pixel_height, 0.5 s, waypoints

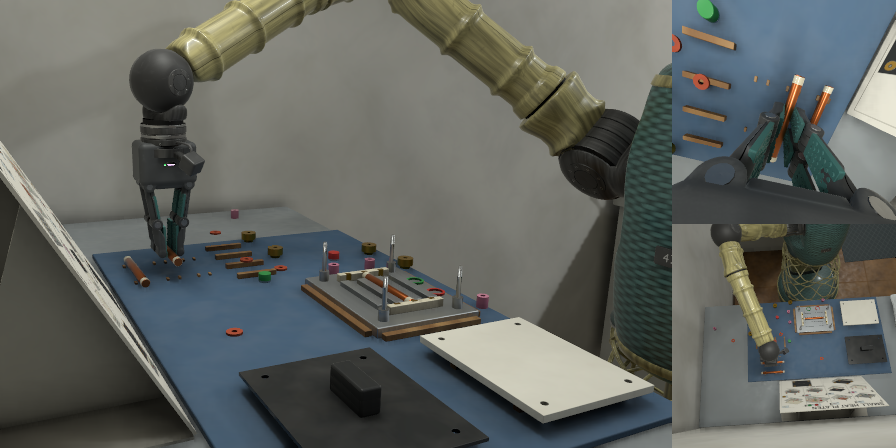R -238 288 1005, 1 100 0, -89 1 -46, 11. Base. Camera 342, 1 24 97, 100 -3 0

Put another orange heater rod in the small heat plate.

R218208113501500500495
